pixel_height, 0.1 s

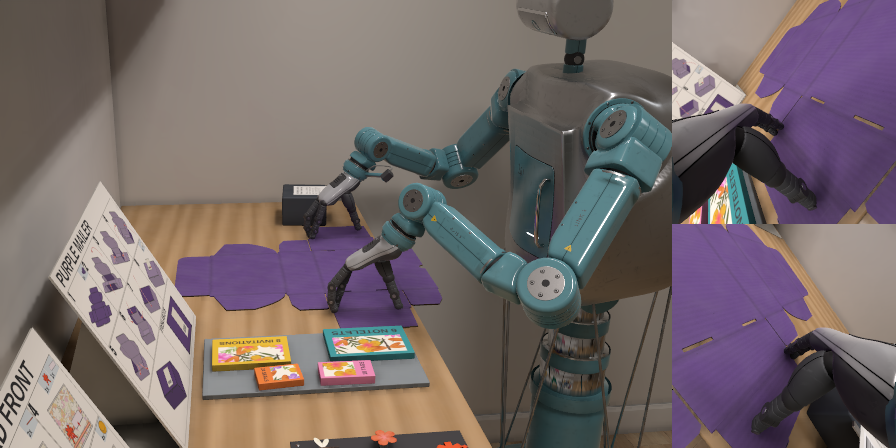R 9 608 1747, 4 100 8, -94 6 -35, 96, tips 15 -12 123, 21 105 124, 4 107 125. L 70 608 1330, 5 100 -5, 100 -6 -7, 96, tips 15 12 123, 21 -106 124, 3 -107 125. Base. Camera 627, 1 32 95, 100 -2 0

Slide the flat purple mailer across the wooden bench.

R344229017500500499500t500500500i500500500m500497500 L378303017500500498500t500500500i500500500m500503501 B500500500
